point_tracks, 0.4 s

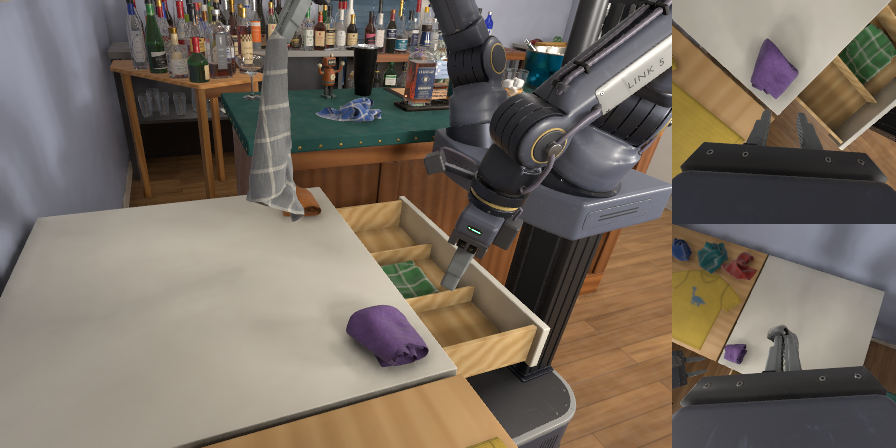R -80 -292 667, -43 90 4, -72 -37 58, 2. L 172 70 626, -22 79 57, 52 -40 76, 37. Base. Camera 1301, 4 -87 -49
0: (316.6, -40.1, 0.662)
1: (287.6, 33.0, 0.660)
2: (278.1, 31.3, 0.673)
10: (489.9, 203.2, 0.557)
11: (460.4, 262.2, 0.647)
12: (448.2, 281.4, 0.604)
base: (0.000, 0.000, 0.000)

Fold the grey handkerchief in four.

0: (316.9, -40.2, 0.663)
1: (288.3, 32.9, 0.660)
2: (278.0, 31.1, 0.675)
10: (489.9, 203.1, 0.558)
11: (460.4, 262.2, 0.647)
12: (448.2, 281.3, 0.604)
